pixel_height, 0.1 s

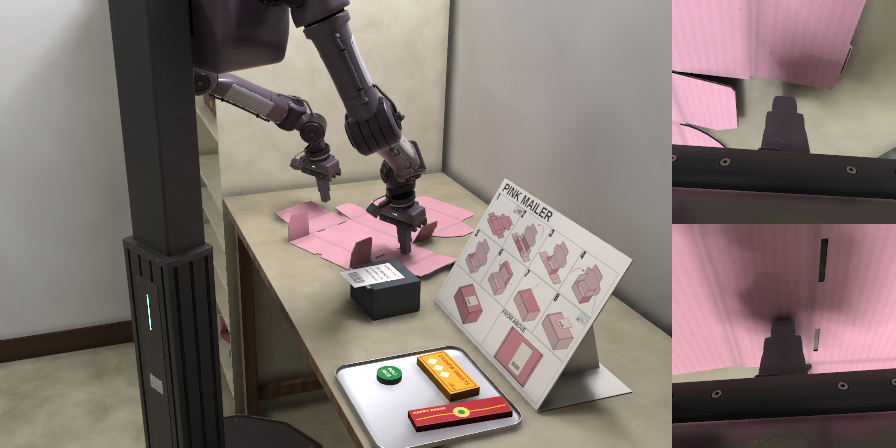R 166 811 1792, 12 99 12, -70 0 71, 0. L -32 793 2098, 14 98 15, -71 0 71, 0. Base. Camera 827, 0 38 92, 100 0 0

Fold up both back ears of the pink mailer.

R399248012500499501501 L325198027500500500501 B500500500
